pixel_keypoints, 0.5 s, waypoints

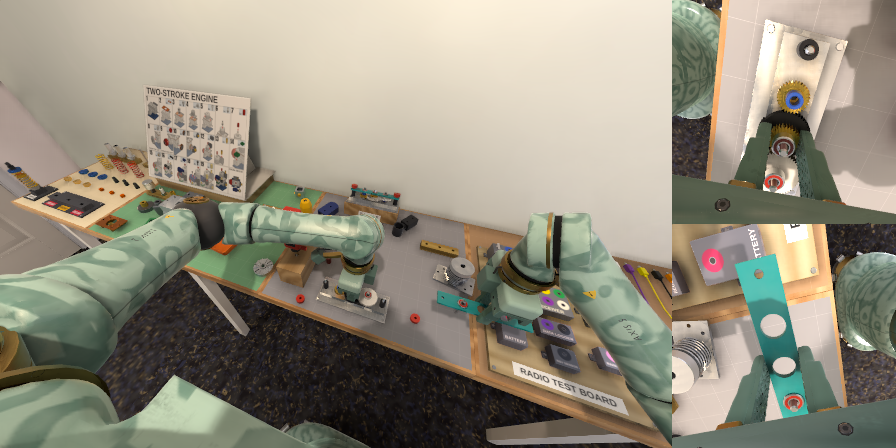R 294 171 446, -1 71 71, -34 66 -67, 27. L 44 168 566, 0 71 71, 34 -67 66, 24. Base. Head 20 45. Camera 561, 0 -71 -71

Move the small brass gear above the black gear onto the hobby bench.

R681578499645619480646633520 L524534430521576428519586455 B500500500
